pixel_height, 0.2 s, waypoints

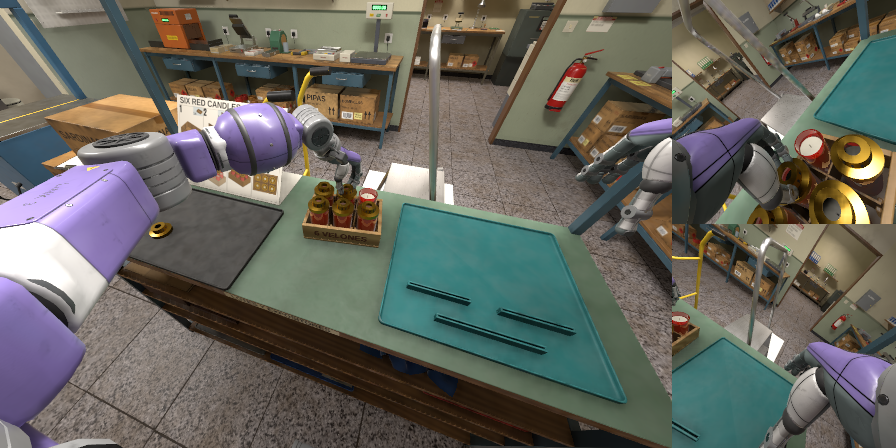R 380 201 248, 0 100 0, 33 0 94, 96, tips 15 -12 123, 21 106 124, 4 106 125, -13 107 122. L 32 386 524, 0 100 0, -68 0 -74, 28, tips 15 -23 124, 25 -66 125, 5 -66 125, -11 -44 55. Base. Camera 509, 0 72 70, 100 0 0

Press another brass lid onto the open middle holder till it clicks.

R605196307499500501500t500500500 L346185124501500499502t500502500i500499501m500498500r500501500 B500500500
